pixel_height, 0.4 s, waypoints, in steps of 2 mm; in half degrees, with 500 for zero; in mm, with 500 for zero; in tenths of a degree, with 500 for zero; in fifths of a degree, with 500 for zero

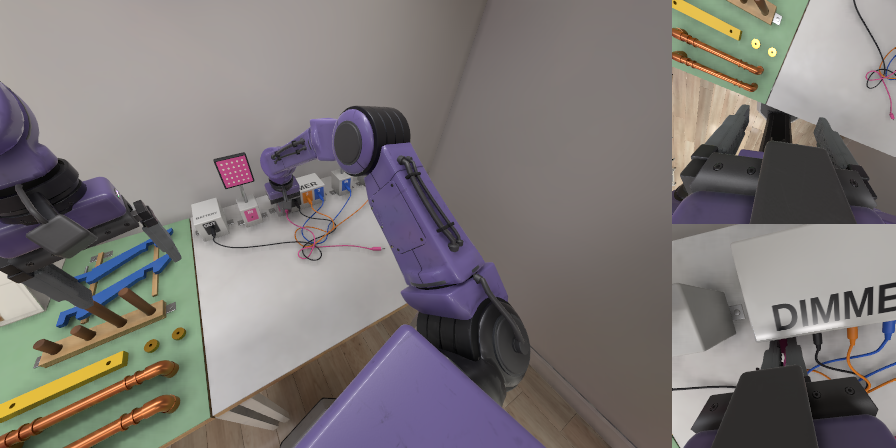R -175 511 580, -11 97 21, 88 -1 47, 11. L -281 262 168, 0 100 0, 74 0 67, 94. Base. Head -42 46. Camera 1381, 0 71 70, 100 0 0

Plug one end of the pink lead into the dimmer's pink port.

R283205434502500501489 L130269559500500500500 B500500500
